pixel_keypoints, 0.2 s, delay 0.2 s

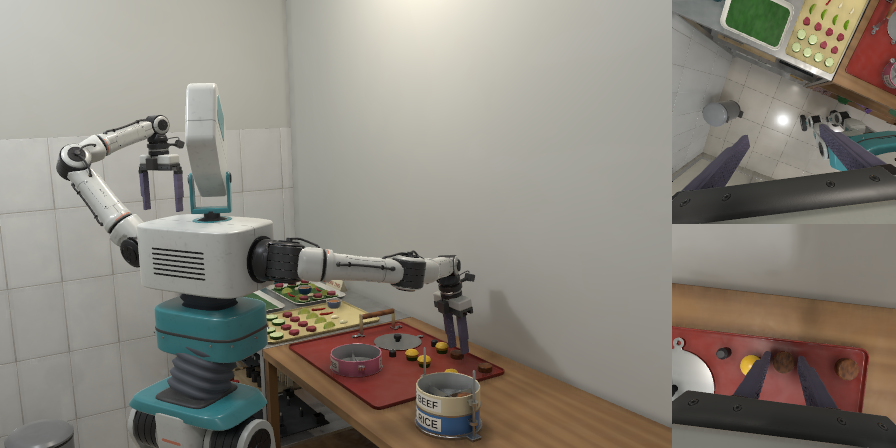R 370 369 1978, 17 96 23, 46 14 -88, 49. L -551 -55 2088, 3 98 17, 87 6 -49, 128. Base. Camera 1568, -3 -99 -17

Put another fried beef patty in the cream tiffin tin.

R616632501613681501628692501 L325417500 B500500500
